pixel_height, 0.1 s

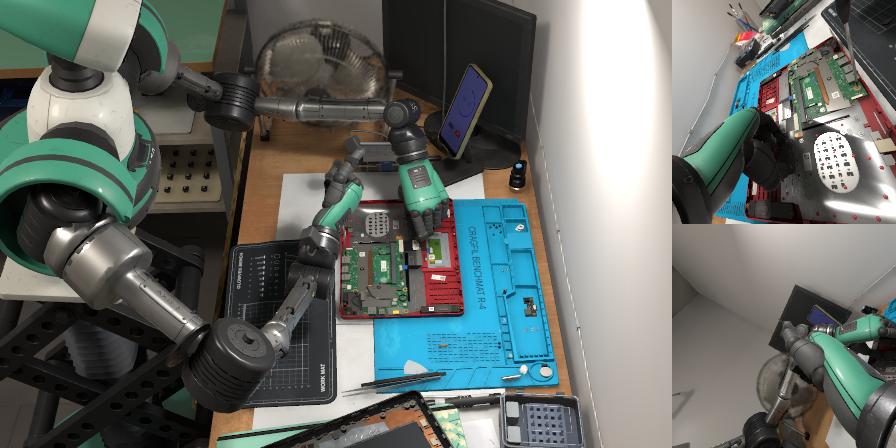R -83 1031 1279, -38 -35 86, 92 -14 36, 0, tips 54 100 77, 23 46 56, 5 44 53, -12 42 46, -29 40 44. L 75 1236 1296, 1 100 -1, -29 2 96, 1, tips 18 -35 107, 18 -59 108, 6 -43 74, -10 -40 66, -22 -39 60. Base. Camera 1246, -4 68 73, 100 6 0

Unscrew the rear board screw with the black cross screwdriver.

R318157214500479501500t501500500i500502499m500503499r500502500l499502499 L414235003501500501501t500500499i499499502m500500500r500500500l500500500 B500500500
